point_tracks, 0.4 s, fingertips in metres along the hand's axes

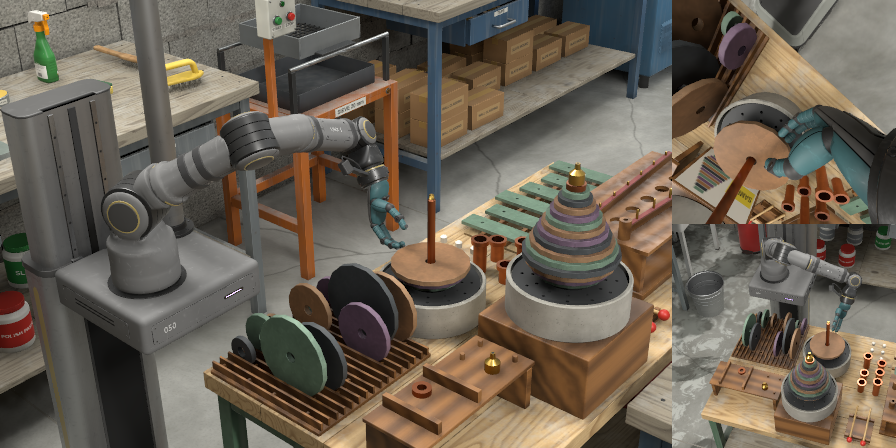R 125 20 1986, 60 58 -55, -17 76 62, 35, tips 13 18 104, 17 65 104, 4 66 104. Base. Camera 1089, -4 -88 -47
0: (361.4, 197.8, 2.052)
1: (402.3, 222.2, 1.969)
2: (396.3, 243.8, 2.004)
3 thumb: (0.013, 0.018, 0.104)
4 index: (0.017, 0.065, 0.104)
5 middle: (0.004, 0.066, 0.104)
base: (0.000, 0.000, 0.000)

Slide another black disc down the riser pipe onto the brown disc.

0: (361.8, 175.5, 2.053)
1: (393.4, 207.0, 1.967)
2: (388.1, 225.3, 2.002)
3 thumb: (0.013, 0.018, 0.105)
4 index: (0.017, 0.061, 0.105)
5 middle: (0.003, 0.061, 0.104)
